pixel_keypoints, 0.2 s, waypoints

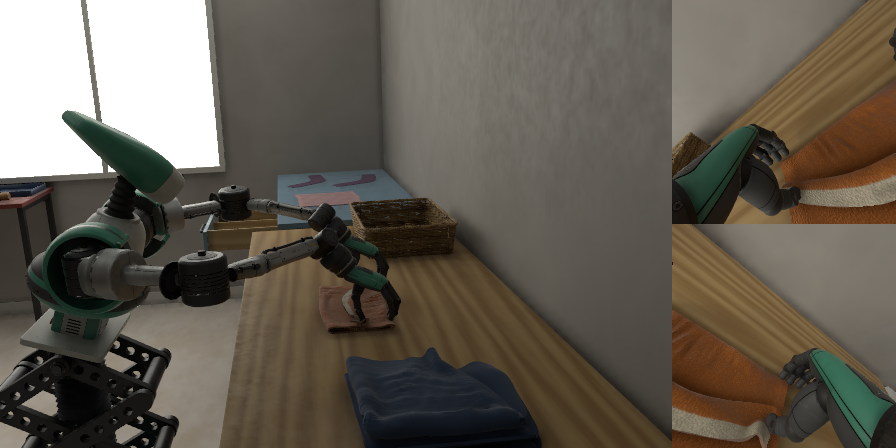R 98 217 1519, 14 96 22, 99 -14 -3, 51, tips 15 12 124, 21 77 125, 4 77 125, -13 78 121, -28 80 109. L 92 158 1752, 14 96 24, -99 14 2, 46, tips 15 -15 124, 21 -76 126, 4 -76 126, -13 -76 122, -28 -79 110. Base. Camera 1393, -4 -97 -24

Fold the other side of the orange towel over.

R542561500531636500566629500t500494500i500506500m500506500r501506500l500506500 L535521500525586500554579500t500508500i500495500m500494500r500494500l500495500 B500500500
